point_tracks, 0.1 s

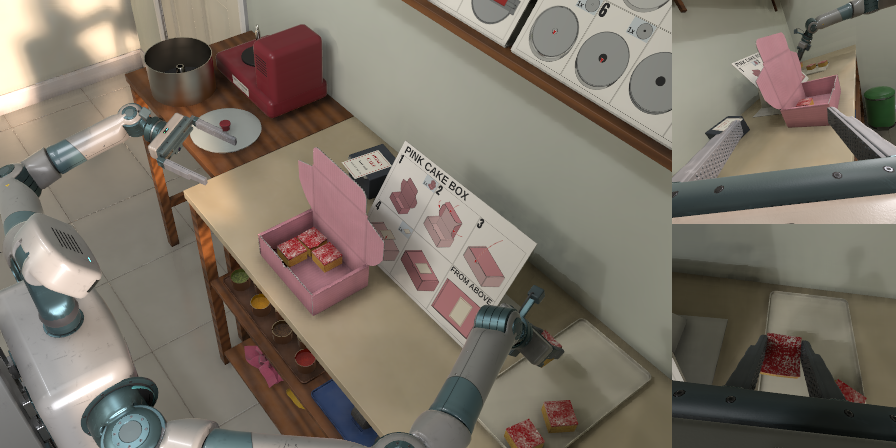R 445 251 1497, 58 25 78, 54 60 -59, 49. L -302 -164 1808, 88 42 -21, -47 76 -45, 128. Base. Camera 2156, 0 -70 -71
0: (525.0, 334.7, 1.404)
1: (534.7, 330.9, 1.518)
2: (558.0, 353.8, 1.477)
10: (176.9, 140.1, 1.834)
11: (200.2, 180.1, 1.775)
12: (231.8, 138.0, 1.841)
base: (0.000, 0.000, 0.000)

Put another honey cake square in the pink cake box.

0: (490.2, 324.5, 1.396)
1: (502.3, 321.3, 1.510)
2: (524.9, 343.8, 1.469)
10: (176.9, 140.1, 1.834)
11: (200.3, 180.1, 1.776)
12: (231.9, 138.0, 1.841)
